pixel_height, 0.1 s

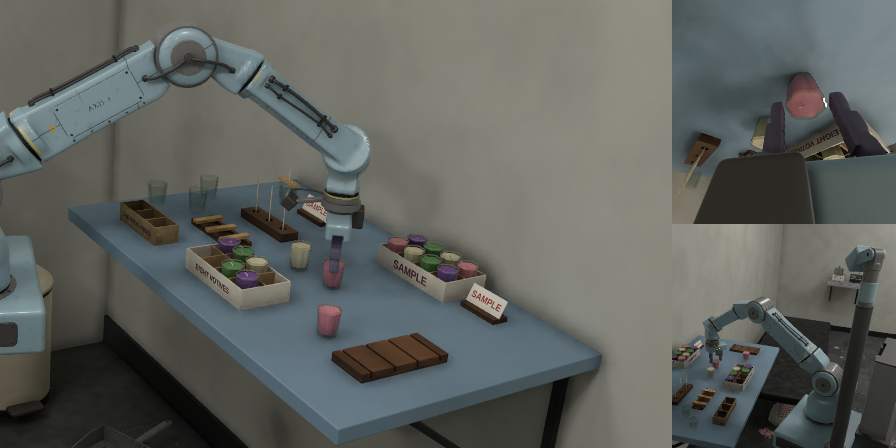R 80 752 1850, 0 100 1, -1 1 -100, 45. Base. Camera 806, 4 35 94, 99 -11 0

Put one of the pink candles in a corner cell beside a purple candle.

R334256051 B500500500
